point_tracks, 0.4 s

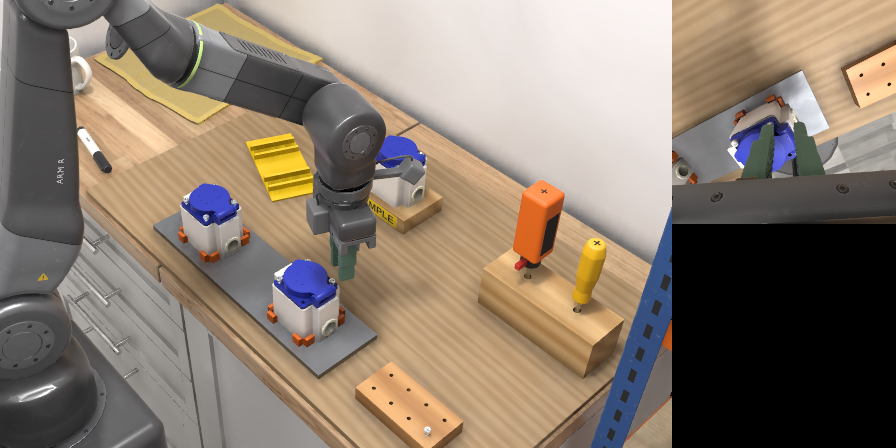R 9 53 1206, -1 74 67, 33 64 -70, 19. Base. Camera 991, 1 -74 -67
0: (343.1, 193.9, 1.125)
1: (336.9, 253.5, 1.219)
2: (346.5, 272.9, 1.192)
base: (0.000, 0.000, 0.000)

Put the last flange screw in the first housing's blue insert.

0: (379.9, 246.3, 1.074)
1: (366.3, 306.6, 1.165)
2: (386.6, 324.1, 1.143)
